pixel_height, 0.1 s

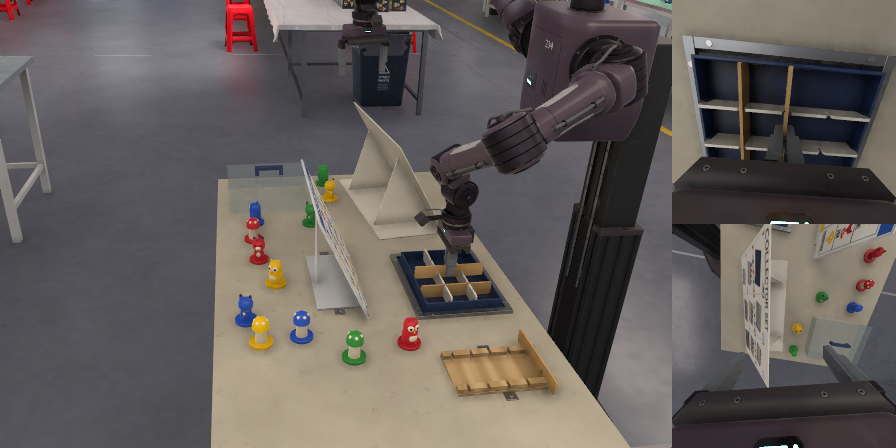R 84 426 1762, 0 100 0, -92 0 -40, 110. L 295 799 1328, 0 100 0, -15 0 99, 3. Base. Camera 840, 1 46 89, 100 -3 0

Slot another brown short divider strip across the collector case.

R362069414500500500500 L448273029500500500497
